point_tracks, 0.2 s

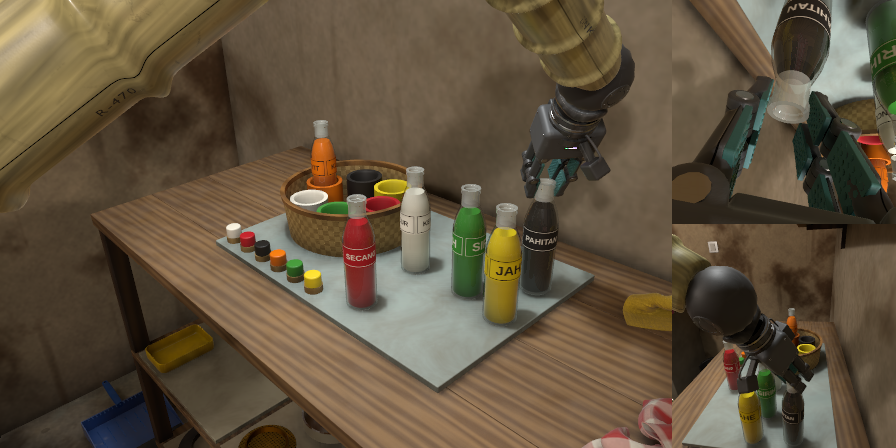R 318 -71 921, 4 47 88, -100 6 1, 30. Camera 581, -6 -89 -45
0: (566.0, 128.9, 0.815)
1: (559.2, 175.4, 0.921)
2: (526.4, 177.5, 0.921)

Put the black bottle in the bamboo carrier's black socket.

0: (560.6, 105.9, 0.811)
1: (542.9, 155.9, 0.917)
2: (529.6, 157.0, 0.917)
